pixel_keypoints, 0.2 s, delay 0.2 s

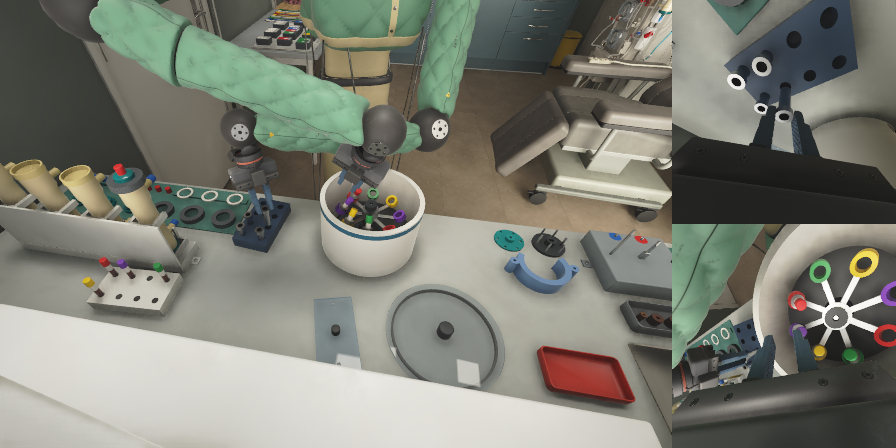R 30 -98 743, -25 33 91, 85 53 4, 26. L -191 -45 824, 15 84 52, 85 -38 36, 23. Base. Camera 1429, 1 -70 -72

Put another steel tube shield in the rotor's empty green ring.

R474406441461441454478456448 L428379439445444448437447459 B500500500
